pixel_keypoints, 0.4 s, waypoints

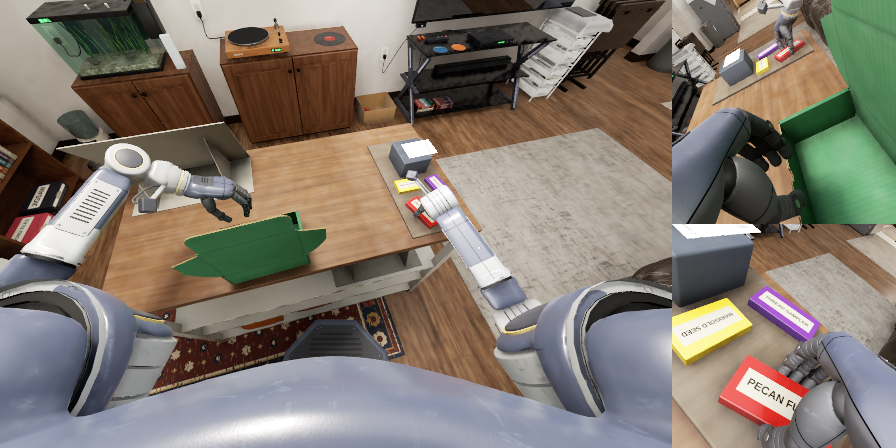R 300 -51 771, -14 34 93, 79 -52 31, 51, tips 16 13 125, 21 79 126, 4 78 125, -13 77 121, -27 76 109. L -269 -24 610, 19 60 77, -93 37 -6, 34, tips 15 -23 124, 21 -71 125, 4 -71 125, -12 -72 122, -28 -74 109. Base. Head 0 60. Camera 1483, 0 -51 -86

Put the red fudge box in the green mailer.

R612435432585470444595458440t500512499i500494500m500497500r500498500l500500500 L373436500390492499411479500t500500500i500500500m500500500r500500500l500500500 B500500500 E501500
